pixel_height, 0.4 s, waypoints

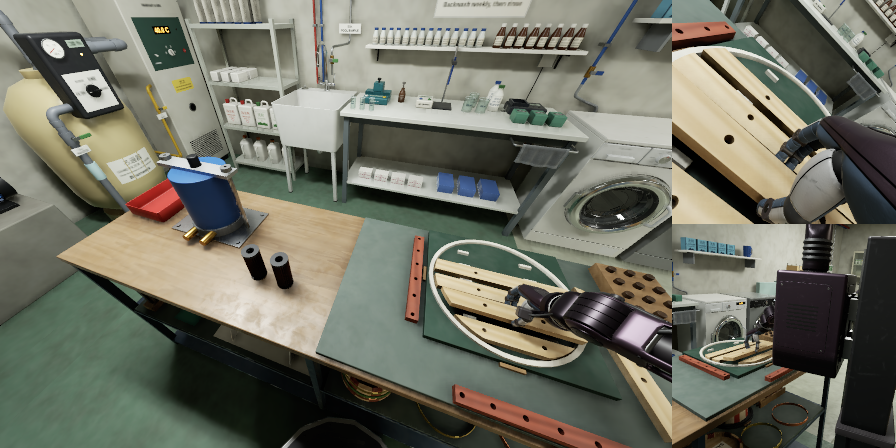R 417 513 246, 0 100 0, 32 0 95, 35, tips 13 14 105, 19 62 105, 5 62 105, -9 36 47, -18 35 43. Base. Head 6 43. Camera 582, 0 68 73, 100 0 0

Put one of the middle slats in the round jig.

R512310070500500500485t501516498i499493499m500492498r500500500l500500500 B500500500
